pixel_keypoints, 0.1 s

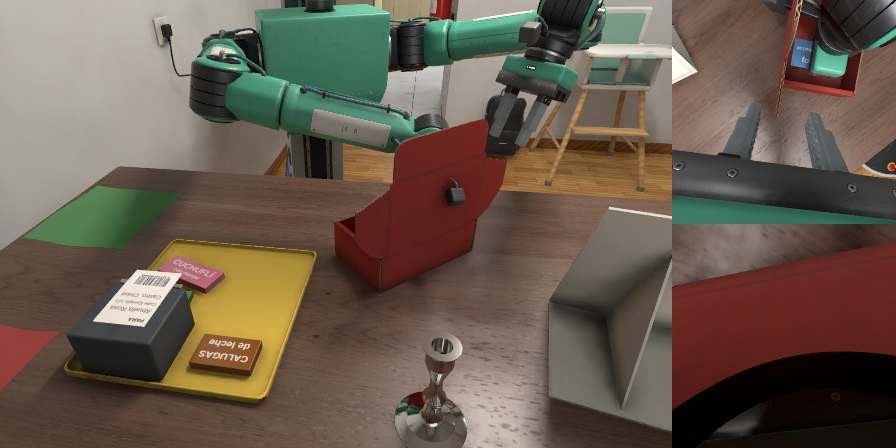R 162 32 847, 2 84 54, -85 30 -44, 58. L 297 -154 745, -33 89 32, -53 -45 72, 44. Base. Camera 504, -2 -84 -54

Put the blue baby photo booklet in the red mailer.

R587442500599512504563535496 L704260500 B500500500
